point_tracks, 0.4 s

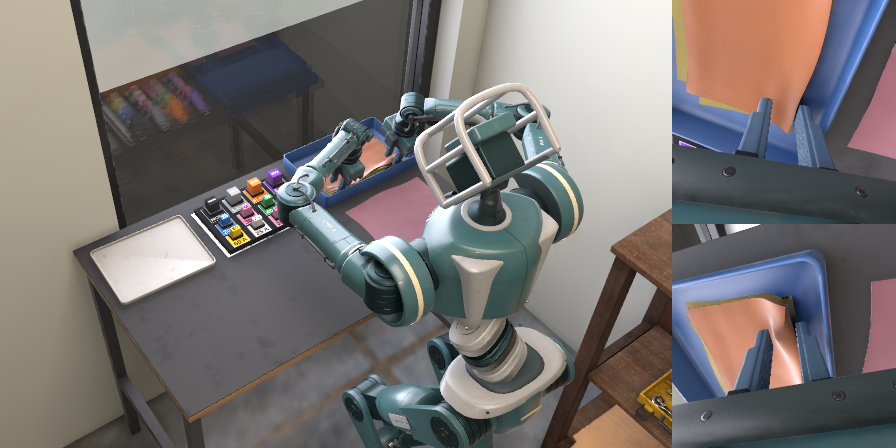R 158 -186 2275, -19 55 82, 57 74 -36, 24. L 5 -110 2189, -19 54 82, 58 74 -36, 24. Base. Camera 1493, 3 -71 -70
0: (402.7, 128.3, 2.177)
1: (387.0, 150.4, 2.283)
2: (396.5, 161.6, 2.267)
10: (345.7, 154.5, 2.090)
11: (341.7, 187.8, 2.181)
12: (332.1, 175.9, 2.197)
base: (0.000, 0.000, 0.000)

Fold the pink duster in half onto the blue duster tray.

0: (405.6, 122.2, 2.155)
1: (389.8, 145.1, 2.261)
2: (399.4, 156.3, 2.245)
10: (348.3, 148.0, 2.070)
11: (344.0, 182.3, 2.160)
12: (334.4, 170.4, 2.176)
